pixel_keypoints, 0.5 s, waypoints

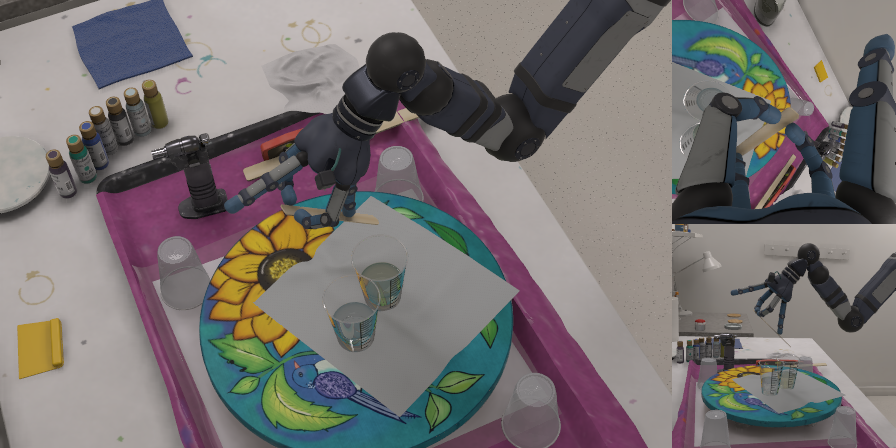R -57 -17 1463, -51 70 50, -48 -72 50, 13, tips 0 -16 133, 104 0 138, 0 13 133, -102 0 139. Base. Camera 1472, -8 -60 -80

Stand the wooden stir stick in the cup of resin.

R509385488459496483452480478t500504498i500500500m500493496r499500499 B500501500
